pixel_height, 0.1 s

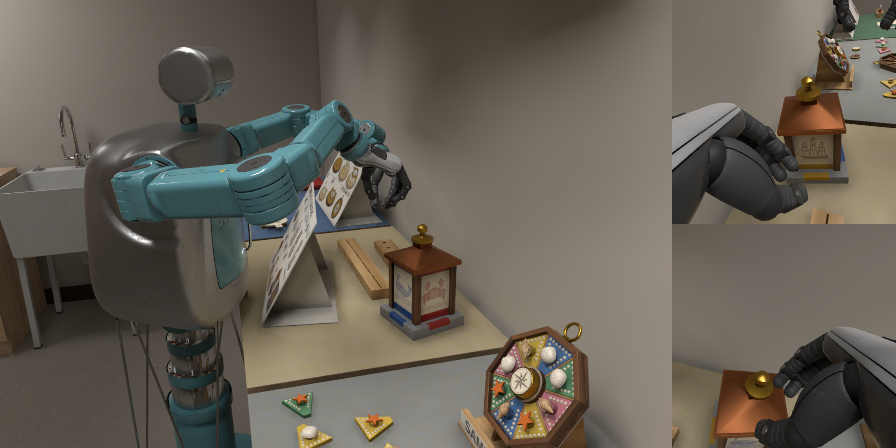R 96 310 1126, 3 93 37, 100 -1 -5, 36, tips 15 21 124, 21 72 126, 4 72 125. L 106 396 1357, -30 87 -39, -79 0 61, 15, tips 15 -32 124, 21 -62 125, 4 -62 125. Base. Camera 648, -1 32 95, 100 4 0

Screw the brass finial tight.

R378192342506500502501t500500500i500500500m500500500 L380201252500500500501t500501500i500500500
